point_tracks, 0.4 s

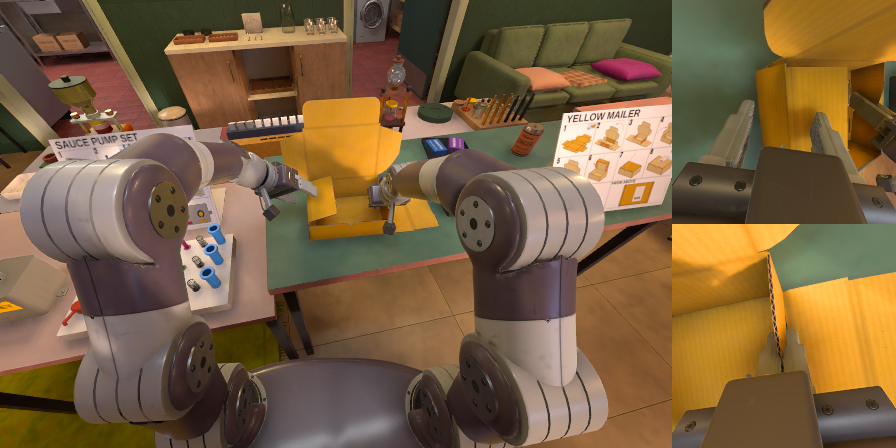R 123 -59 713, -6 13 99, 100 -7 7, 7. L -90 -78 661, 51 18 84, 86 -20 -47, 61. Base. Head 0 49. Camera 529, -1 -65 -76
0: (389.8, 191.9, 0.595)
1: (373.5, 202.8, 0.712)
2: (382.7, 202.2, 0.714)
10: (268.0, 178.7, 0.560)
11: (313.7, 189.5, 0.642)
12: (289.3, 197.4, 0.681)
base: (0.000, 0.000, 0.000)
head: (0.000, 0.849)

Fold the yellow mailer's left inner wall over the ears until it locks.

0: (389.0, 192.9, 0.598)
1: (374.7, 203.4, 0.717)
2: (381.6, 203.0, 0.718)
10: (281.5, 181.5, 0.570)
11: (324.4, 192.2, 0.653)
12: (299.4, 199.7, 0.691)
